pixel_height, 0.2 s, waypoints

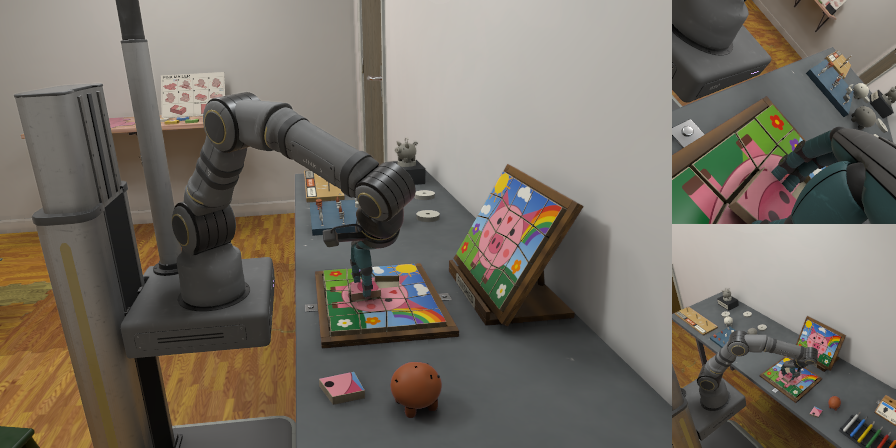R 27 381 771, -1 100 0, -13 0 99, 34, tips 13 16 105, 20 63 106, 6 62 105. Base. Camera 420, -2 33 94, 100 5 0

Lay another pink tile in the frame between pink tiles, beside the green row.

R362283039500500500485t501509499i499496499m500496499 B500500500
